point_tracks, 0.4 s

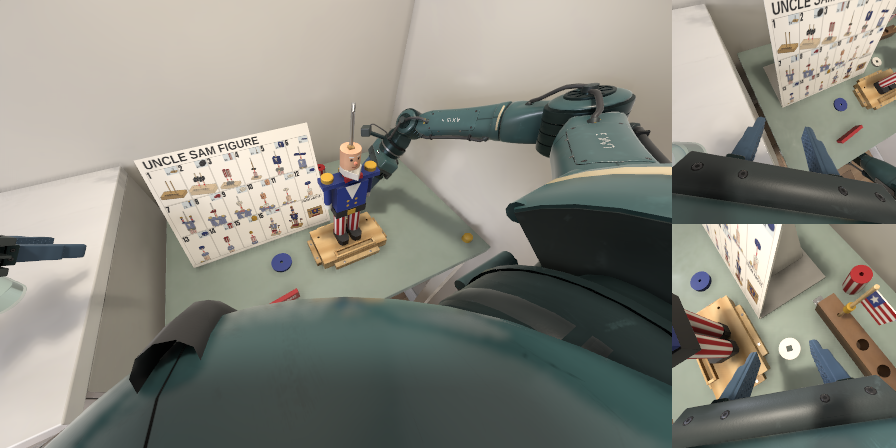R 80 -131 690, -52 56 65, -7 -78 62, 69. L -432 36 347, 11 8 99, 98 16 -12, 52. Base. Head -29 52. Camera 577, 0 -62 -78
0: (387.0, 150.8, 0.612)
1: (363.1, 190.6, 0.663)
2: (359.0, 171.3, 0.718)
10: (-103.0, 249.2, 0.228)
11: (75.4, 250.5, 0.342)
12: (37.0, 242.2, 0.351)
base: (0.000, 0.000, 0.000)
head: (-0.500, 0.901)

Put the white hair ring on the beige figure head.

0: (383.2, 168.3, 0.668)
1: (361.0, 204.2, 0.713)
2: (355.2, 185.3, 0.767)
10: (-102.9, 249.5, 0.228)
11: (75.4, 250.6, 0.342)
12: (37.1, 242.4, 0.351)
